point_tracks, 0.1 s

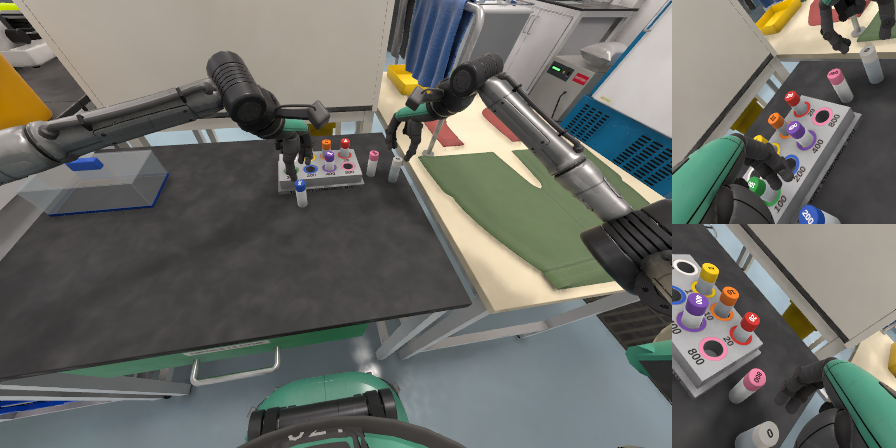R 163 -188 571, -2 63 78, -46 -70 55, 44, tips 15 18 124, 24 76 125, 7 76 125, -10 40 66, -21 39 59. L -82 -126 496, -1 61 79, -29 76 -59, 44, tips 15 -17 125, 24 -76 125, 6 -76 125, -10 -40 66, -21 -39 59. Base. Head -8 42. Camera 1249, 2 -62 -78
0: (412.8, 99.4, 0.478)
1: (407.0, 155.9, 0.553)
2: (391.5, 142.9, 0.588)
3: (0.015, 0.018, 0.124)
4: (0.024, 0.076, 0.125)
5: (0.007, 0.076, 0.125)
6: (-0.010, 0.040, 0.066)
7: (-0.021, 0.039, 0.059)
10: (290.1, 111.4, 0.401)
11: (292.2, 175.0, 0.477)
12: (303.6, 157.4, 0.514)
13: (0.015, -0.017, 0.125)
14: (0.024, -0.076, 0.125)
15: (0.006, -0.076, 0.125)
16: (-0.010, -0.040, 0.066)
17: (-0.021, -0.039, 0.059)
base: (0.000, 0.000, 0.000)
head: (-0.138, 0.733)

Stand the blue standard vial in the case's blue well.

0: (412.8, 99.3, 0.478)
1: (407.0, 155.8, 0.553)
2: (391.5, 142.9, 0.589)
3: (0.015, 0.017, 0.124)
6: (-0.010, 0.040, 0.065)
10: (289.6, 118.1, 0.405)
11: (291.6, 180.2, 0.481)
12: (303.0, 162.5, 0.519)
17: (-0.022, -0.039, 0.060)
